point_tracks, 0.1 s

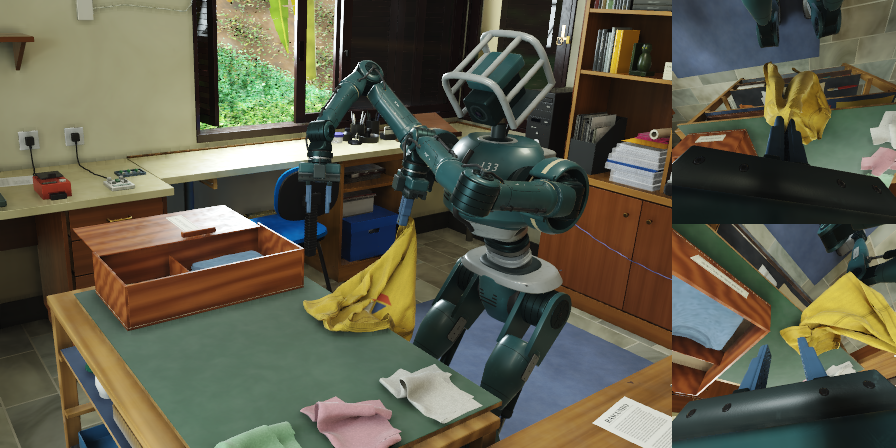R -48 -41 1799, -4 100 -5, 100 4 4, 38. L 170 -10 1708, -21 94 27, 24 32 -92, 3. Base. Camera 764, 3 -95 -32
0: (318.7, 163.4, 1.804)
1: (306.2, 207.4, 1.798)
2: (327.9, 208.2, 1.800)
10: (412.7, 174.1, 1.676)
11: (403.1, 220.6, 1.698)
12: (400.1, 217.9, 1.719)
base: (0.000, 0.000, 0.000)

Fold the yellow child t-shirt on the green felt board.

0: (319.8, 163.6, 1.801)
1: (307.0, 207.6, 1.792)
2: (328.8, 208.5, 1.793)
10: (412.4, 173.5, 1.673)
11: (403.0, 220.1, 1.696)
12: (400.2, 217.7, 1.714)
